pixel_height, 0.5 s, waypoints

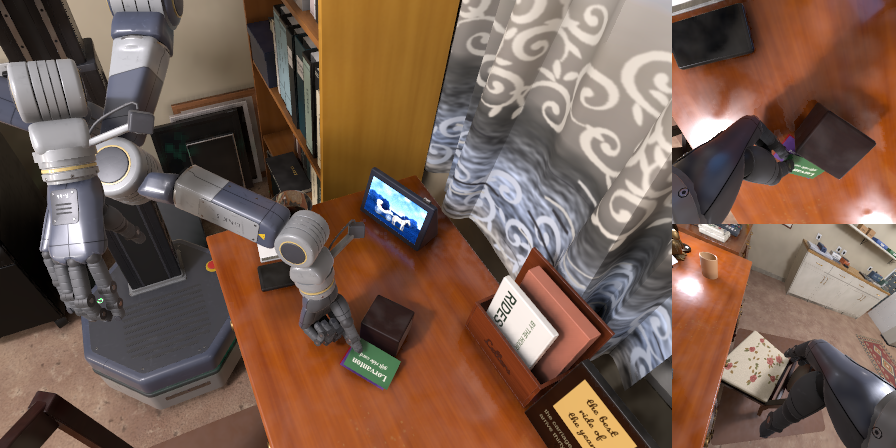R -270 515 354, 18 98 3, -1 4 -100, 96, tips 15 -12 123, 21 106 124, 4 106 125, -13 107 122, -28 104 102. L 42 761 372, 56 56 -61, 37 -83 -41, 0, tips 15 -39 124, 17 -50 125, 6 -45 63, -10 -43 56, -22 -42 51. Camera 794, 1 76 65, 100 -1 0

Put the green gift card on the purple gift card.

R125271278 L352346025500500500501t503488496i501510496m500500500r500500500l501500501
